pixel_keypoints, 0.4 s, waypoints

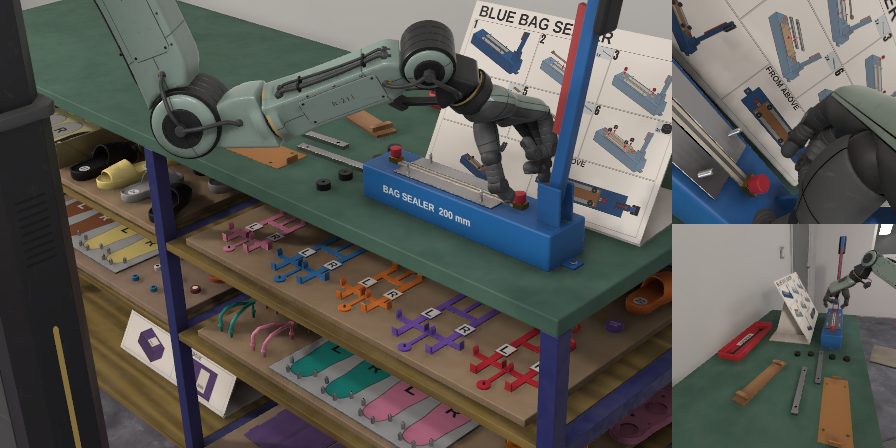R 271 -58 1596, 33 92 22, 71 -40 58, 41, tips 23 19 144, 23 100 148, 6 58 119, -13 48 79. Base. Camera 795, -5 -89 -46

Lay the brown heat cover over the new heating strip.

R663320500657465487716412513t497468503i507526501m502568531r500500499 B500500500
